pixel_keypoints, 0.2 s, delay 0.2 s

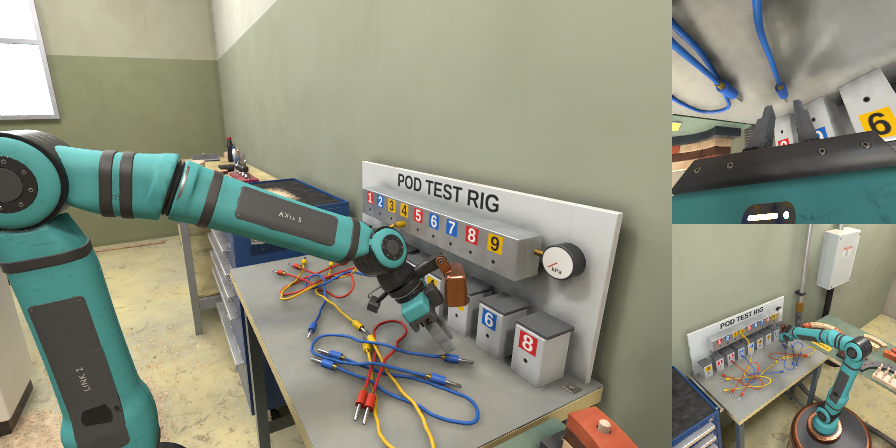R 217 228 731, 61 79 11, 18 -28 94, 27. Camera 479, -2 -96 -28

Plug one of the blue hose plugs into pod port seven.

R574627514612705513610683512
